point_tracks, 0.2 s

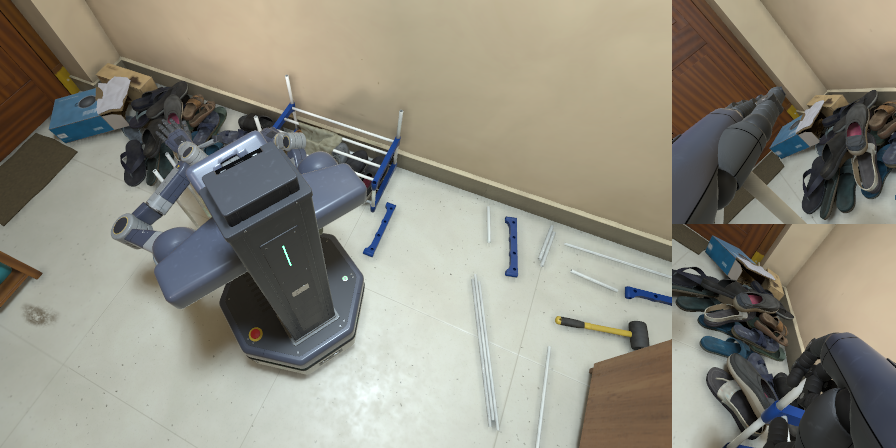R -287 -307 1592, -22 26 94, -73 -68 2, 18, tips 17 24 106, 17 70 108, 7 43 74, -10 40 66, -22 39 59. L -558 -291 1445, -27 9 96, 58 81 8, 29, tips 56 -104 75, 27 -141 100, 4 -153 102, -17 -145 97, -40 -123 85. Base. Camera 1586, -5 -48 -88
0: (266.0, 133.4, 1.479)
1: (267.8, 150.7, 1.592)
2: (261.0, 144.3, 1.592)
3: (0.017, 0.024, 0.106)
4: (0.017, 0.070, 0.108)
5: (0.007, 0.043, 0.074)
6: (-0.010, 0.040, 0.066)
7: (-0.022, 0.039, 0.059)
10: (180.3, 134.2, 1.330)
11: (188.1, 149.7, 1.447)
12: (180.0, 138.8, 1.443)
13: (0.056, -0.104, 0.075)
14: (0.027, -0.141, 0.100)
15: (0.004, -0.153, 0.102)
16: (-0.017, -0.145, 0.097)
17: (-0.040, -0.123, 0.085)
base: (0.000, 0.000, 0.000)

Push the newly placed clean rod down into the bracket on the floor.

0: (265.9, 133.6, 1.481)
1: (267.8, 150.8, 1.594)
2: (261.0, 144.5, 1.594)
4: (0.017, 0.071, 0.107)
5: (0.007, 0.044, 0.074)
7: (-0.021, 0.040, 0.059)
10: (182.0, 137.7, 1.348)
11: (189.4, 152.8, 1.465)
12: (181.4, 142.2, 1.461)
13: (0.055, -0.104, 0.074)
14: (0.026, -0.143, 0.097)
